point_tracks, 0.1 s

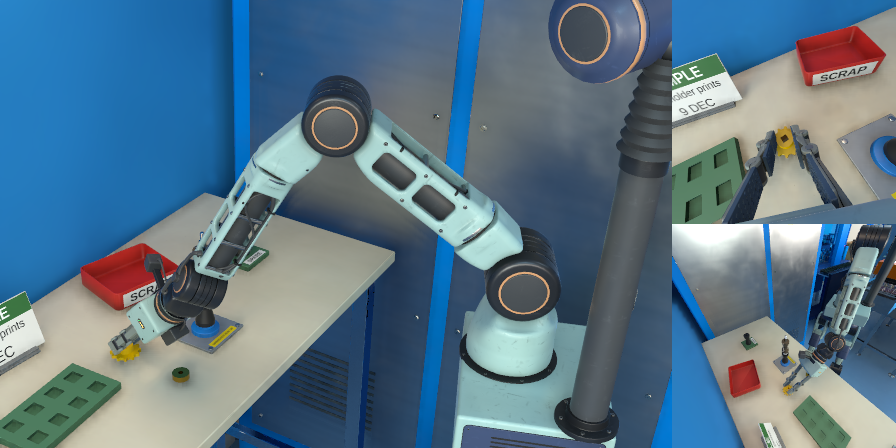R -365 202 1621, -56 39 73, 64 -35 68, 26. Base. Camera 1865, 4 -87 -49
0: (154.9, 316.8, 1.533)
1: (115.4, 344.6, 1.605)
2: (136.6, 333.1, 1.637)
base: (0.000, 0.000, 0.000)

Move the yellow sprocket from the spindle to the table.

0: (154.8, 316.3, 1.534)
1: (116.7, 343.8, 1.607)
2: (135.3, 333.7, 1.635)
